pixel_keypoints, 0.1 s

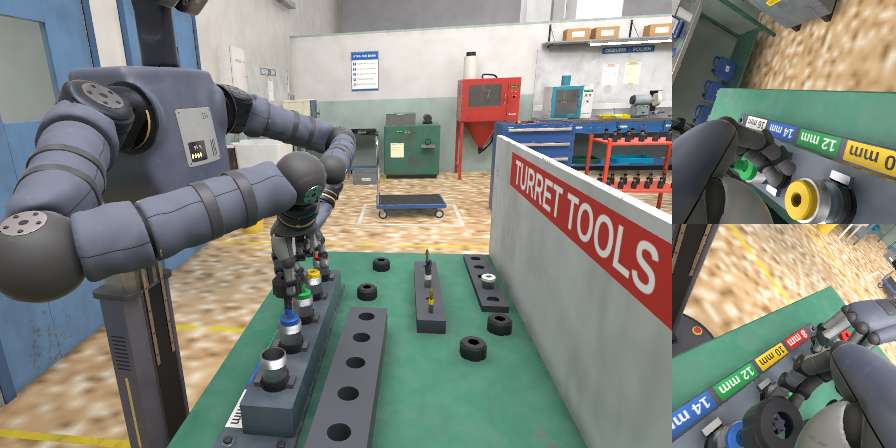R -84 97 747, 3 96 29, -25 -27 93, 43, tips 14 13 124, 23 71 125, 6 70 125, -10 42 56, -22 42 51. L -53 92 949, 22 97 10, 71 -23 67, 43, tips 13 -17 125, 23 -75 125, 6 -75 126, -10 -42 57, -22 -41 52. Base. Camera 494, -4 -96 -29

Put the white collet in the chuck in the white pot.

R446503510453611519449593500t502522496i499488497m500491497r500500500l501499501 L467471498492544503469557495t502504500i500495500m500495500r500501503l500501503 B500500500
